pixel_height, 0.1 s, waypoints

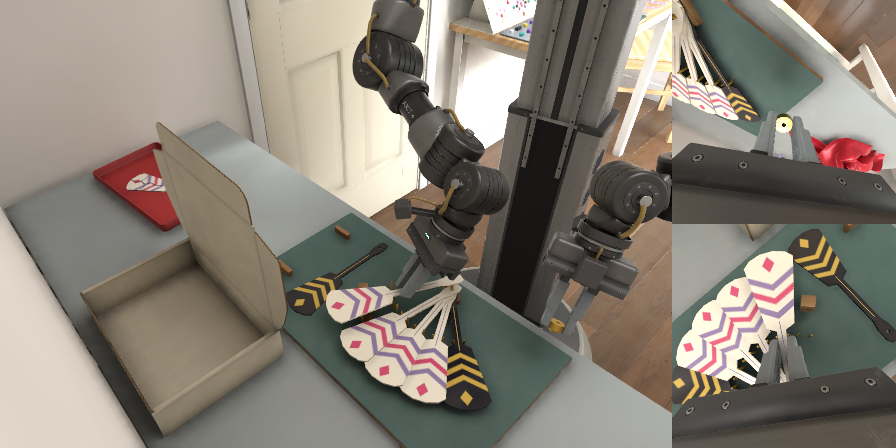R 85 635 585, -49 87 -12, -24 0 97, 11. L 297 604 477, -34 88 -32, 87 16 -47, 20. Base. Camera 705, -3 64 77, 100 5 0

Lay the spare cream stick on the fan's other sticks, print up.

R406287068500499500489 L557320101501500500480 B500500500
